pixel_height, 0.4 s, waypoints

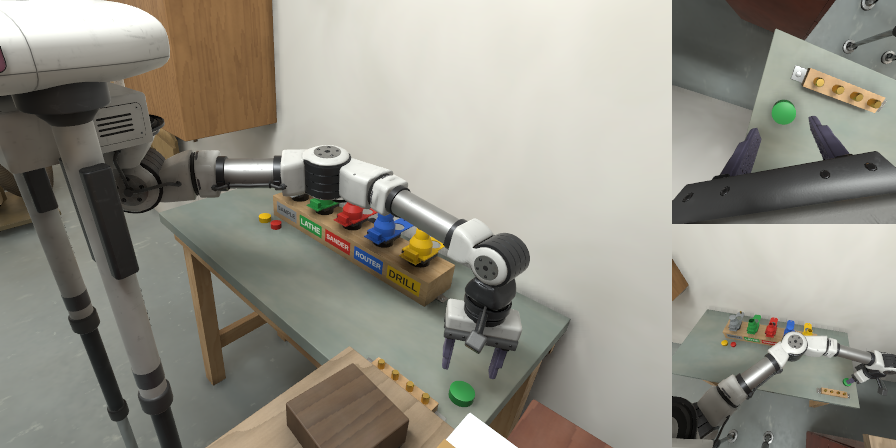R 249 556 499, 0 100 1, -97 0 24, 67. Base. Camera 640, 2 49 87, 100 -3 0

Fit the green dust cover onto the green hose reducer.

R461391014499500500500 B500500500
